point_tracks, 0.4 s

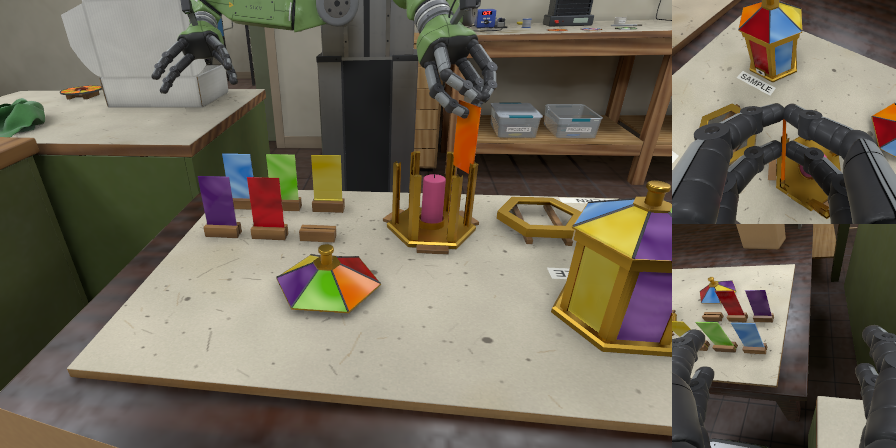R -288 -302 907, 6 85 -52, -99 11 7, 126, tips 18 -74 147, 18 74 147, -18 74 147, -18 -74 147. L 210 -188 680, 30 91 -29, -93 21 -31, 0, tips 18 6 146, 18 -7 146, -18 -7 146, -18 8 146. Base. Camera 395, -4 -88 -48
0: (200.6, 38.5, 0.969)
1: (229.4, 71.0, 0.902)
2: (160.2, 80.2, 0.911)
3: (0.018, -0.074, 0.147)
4: (0.018, 0.074, 0.147)
5: (-0.018, 0.074, 0.147)
6: (-0.018, -0.074, 0.147)
10: (442.9, 39.3, 0.715)
11: (466.5, 101.5, 0.677)
12: (477.3, 99.9, 0.683)
13: (0.018, 0.006, 0.146)
14: (0.018, -0.007, 0.146)
15: (-0.018, -0.007, 0.146)
16: (-0.018, 0.008, 0.146)
base: (0.000, 0.000, 0.000)

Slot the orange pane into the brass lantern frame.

10: (439.5, 80.3, 0.746)
11: (462.3, 141.9, 0.708)
12: (472.7, 140.0, 0.714)
13: (0.018, 0.004, 0.145)
14: (0.018, -0.004, 0.145)
15: (-0.018, -0.003, 0.144)
16: (-0.018, 0.003, 0.144)
